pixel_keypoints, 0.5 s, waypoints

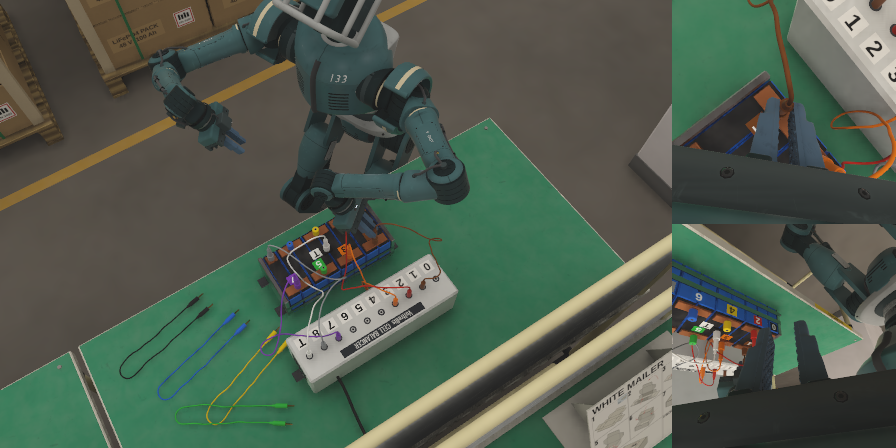R -251 -206 1628, 56 40 72, 4 -88 46, 20. L 93 17 1629, 58 53 62, -32 85 -42, 10. Base. Camera 1617, -4 -46 -88

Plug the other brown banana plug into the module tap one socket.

L508475508534517509535507507 B500500500
